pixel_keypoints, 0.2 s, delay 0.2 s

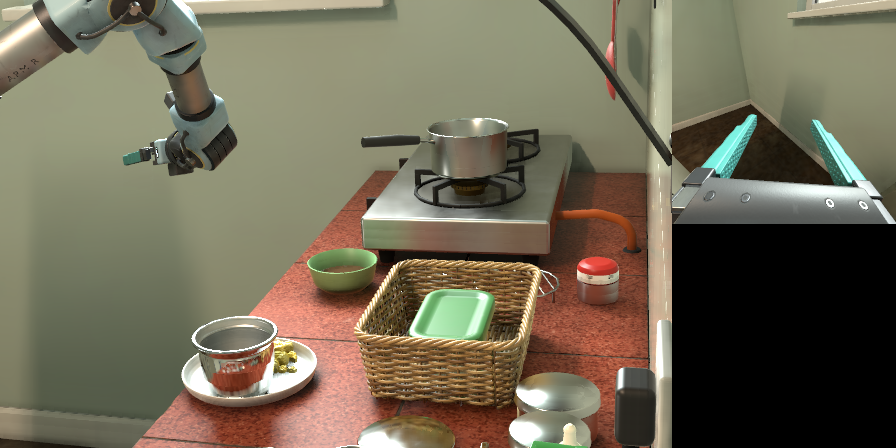R -323 -119 1770, -51 4 86, 84 -15 51, 80. Camera 627, -7 -95 -32

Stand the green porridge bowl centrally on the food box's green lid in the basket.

R354396480319417495375412481
